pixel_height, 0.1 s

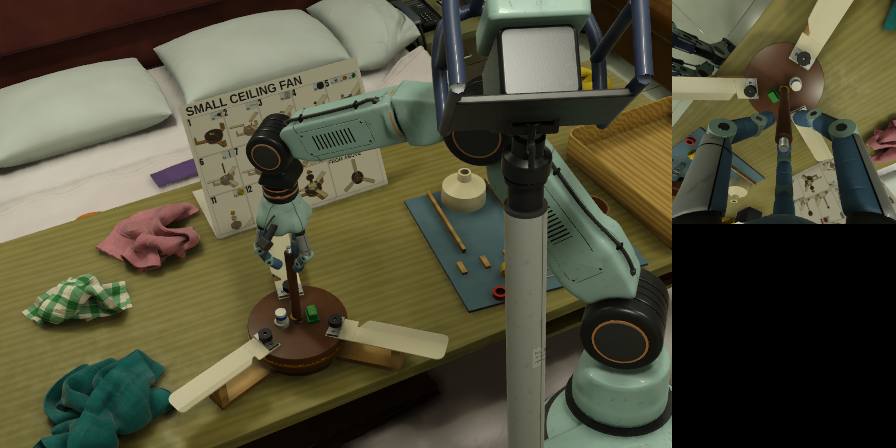R -142 1065 1148, 1 100 0, -68 0 73, 26, tips 0 -20 146, 18 11 147, -18 11 147. Base. Camera 1290, -4 65 76, 100 6 0

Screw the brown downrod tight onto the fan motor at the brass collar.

R289258225500443500500t500500500i500500500m500500500 B500500500
